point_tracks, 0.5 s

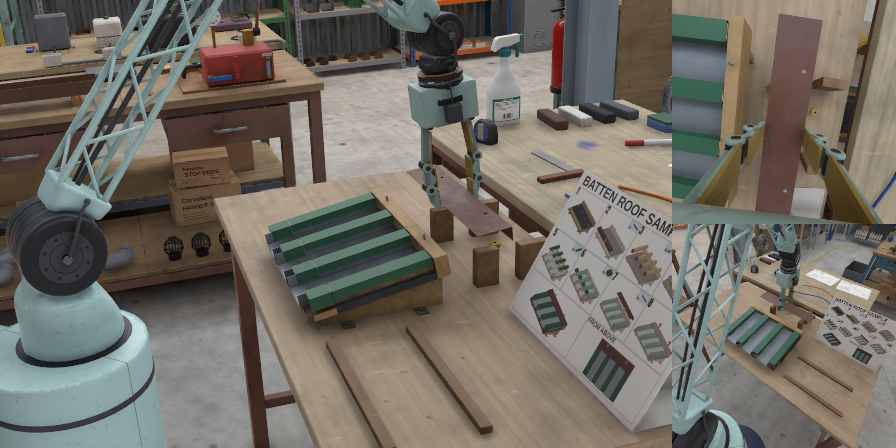R 248 -69 1839, 16 90 41, 95 -25 18, 71. Base. Camera 816, -6 -92 -38
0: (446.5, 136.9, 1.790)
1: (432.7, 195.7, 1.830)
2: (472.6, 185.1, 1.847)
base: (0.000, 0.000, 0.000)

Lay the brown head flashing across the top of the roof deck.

0: (389.9, 138.4, 1.757)
1: (382.2, 197.9, 1.800)
2: (418.9, 186.3, 1.813)
